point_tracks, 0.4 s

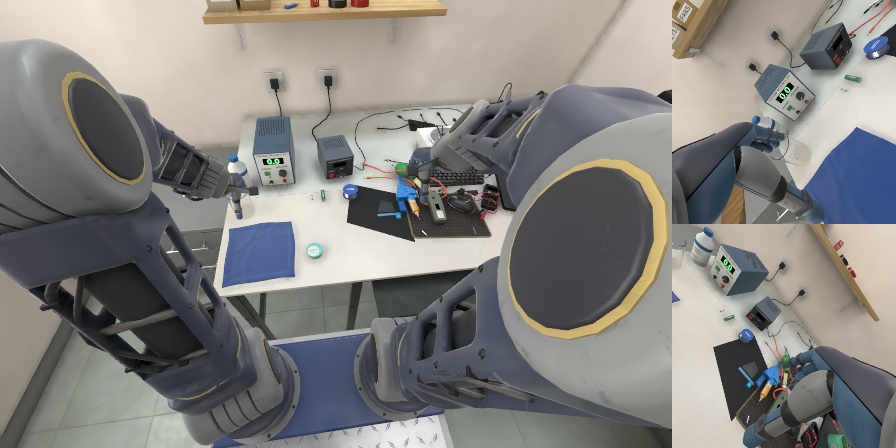R 182 -93 577, 0 61 79, -12 -78 61, 60, tips 13 -11 103, 13 89 104, 5 36 65, -8 33 59. L -251 -60 677, 0 61 79, 12 78 -61, 81, tips 13 10 103, 18 -89 104, 3 -89 105, -11 -90 102. Camera 679, 0 -61 -79
0: (431.2, 135.1, 0.483)
1: (421.2, 194.7, 0.553)
2: (410.1, 170.3, 0.602)
3: (0.013, -0.011, 0.103)
4: (0.013, 0.089, 0.104)
5: (0.005, 0.036, 0.065)
6: (-0.008, 0.033, 0.059)
10: (225.0, 164.5, 0.582)
11: (238.3, 214.8, 0.647)
12: (242.3, 187.1, 0.708)
13: (0.013, 0.010, 0.103)
14: (0.018, -0.089, 0.104)
15: (0.003, -0.089, 0.105)
16: (-0.011, -0.090, 0.102)

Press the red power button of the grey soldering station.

0: (426.2, 131.0, 0.492)
1: (413.9, 189.5, 0.565)
2: (405.3, 165.1, 0.613)
3: (0.013, -0.010, 0.103)
5: (0.005, 0.036, 0.063)
6: (-0.008, 0.034, 0.055)
10: (225.1, 164.5, 0.582)
11: (238.4, 214.8, 0.647)
12: (242.4, 187.1, 0.708)
